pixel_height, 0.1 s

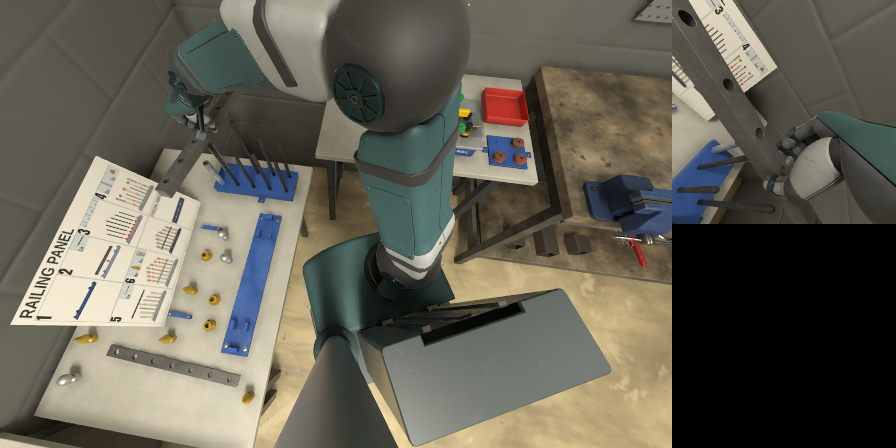R -317 473 440, 8 96 28, -97 0 25, 19, tips 17 28 124, 26 62 125, 7 62 125. Base. Camera 813, 0 93 36, 100 0 0

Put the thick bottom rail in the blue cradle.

R204124346500500500485t501530488i496483493m499486493 B442500500
